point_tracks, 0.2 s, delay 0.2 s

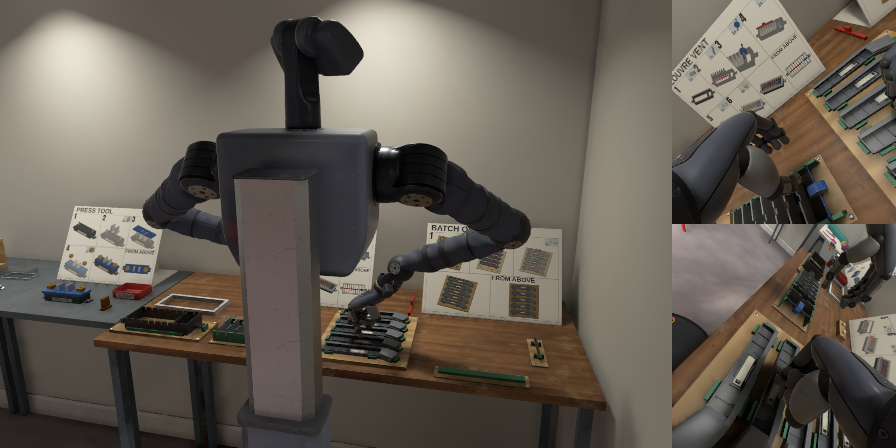R 72 305 1438, 2 97 25, -97 -5 25, 0, tips 21 44 80, 17 49 125, 6 44 74, -10 40 67, -22 39 60. L -119 215 1487, 2 97 26, -29 25 -92, 44, tips 15 -18 124, 21 -76 125, 4 -76 125, -13 -77 122, -28 -79 109. Base. Camera 705, -2 -97 -25
0: (360.7, 292.1, 1.408)
1: (364.3, 332.6, 1.435)
2: (357.3, 331.9, 1.440)
3: (0.021, 0.044, 0.080)
4: (0.017, 0.049, 0.125)
5: (0.006, 0.044, 0.074)
6: (-0.010, 0.040, 0.067)
7: (-0.022, 0.039, 0.060)
10: (292.0, 258.0, 1.456)
11: (289.6, 301.8, 1.457)
12: (297.6, 293.3, 1.516)
13: (0.015, -0.018, 0.124)
14: (0.021, -0.076, 0.125)
15: (0.004, -0.076, 0.125)
16: (-0.013, -0.077, 0.122)
17: (-0.028, -0.079, 0.109)
base: (0.000, 0.000, 0.000)

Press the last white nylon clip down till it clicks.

0: (357.1, 301.2, 1.364)
1: (360.9, 342.8, 1.391)
2: (353.7, 342.0, 1.396)
3: (0.022, 0.045, 0.081)
4: (0.017, 0.048, 0.124)
10: (291.9, 258.1, 1.456)
11: (289.5, 301.9, 1.457)
12: (297.5, 293.3, 1.516)
